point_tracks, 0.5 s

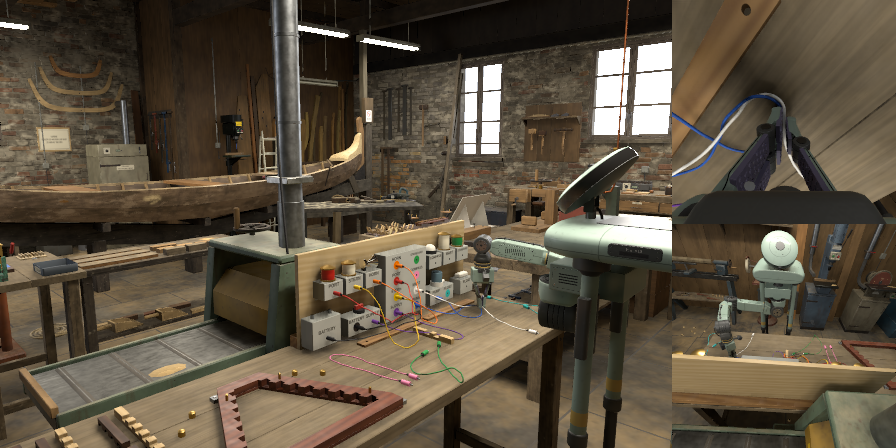R 590 322 2087, 2 99 15, 100 -1 -8, 3. Base. Camera 698, -2 -99 -16
0: (481.2, 273.6, 2.068)
1: (477.6, 302.3, 2.088)
2: (483.5, 302.3, 2.086)
base: (0.000, 0.000, 0.000)

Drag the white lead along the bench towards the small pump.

0: (479.7, 273.6, 2.070)
1: (476.5, 302.3, 2.090)
2: (481.4, 302.3, 2.089)
